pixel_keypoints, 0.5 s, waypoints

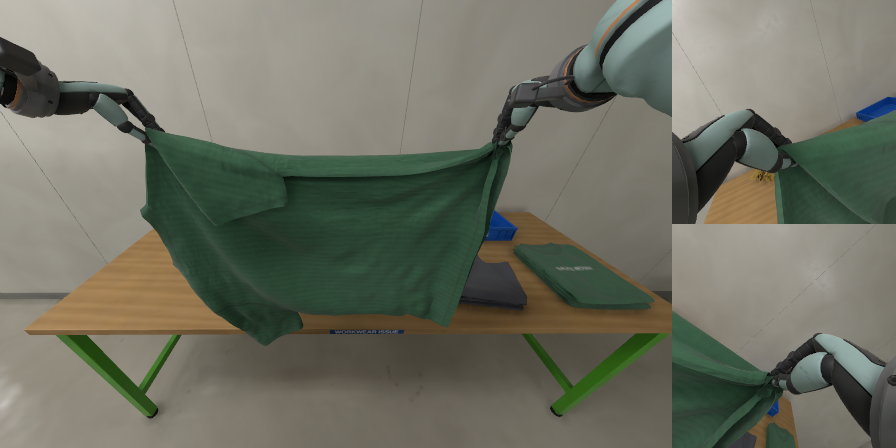R 276 -143 374, 8 52 85, 14 -85 51, 0, tips 11 35 104, 18 42 105, 2 41 104. L -290 -139 369, 46 54 70, 2 78 -62, 0, tips 12 -29 106, 18 -41 105, 4 -39 106. Base. Head 0 28. Camera 662, 0 -85 -52

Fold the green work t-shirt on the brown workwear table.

R698312591t505530484i497479489m502493496 L251322586333420567337409565t504466483i497521488m501510494
